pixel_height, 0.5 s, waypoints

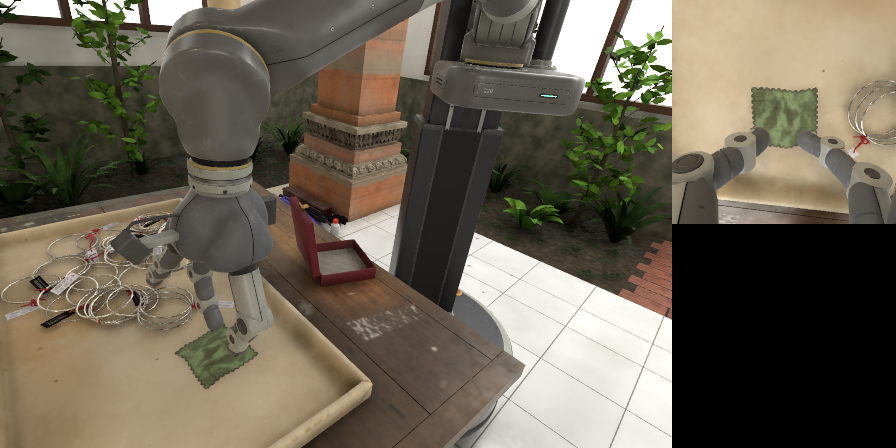R -107 320 333, -3 100 -4, -71 1 71, 28, tips 0 -27 176, 30 125 157, 0 24 178, -30 125 157. Camera 366, 4 46 89, 100 -8 0

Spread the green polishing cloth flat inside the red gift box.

R223331034499500500501t500500500i500500500m500500500r500500500
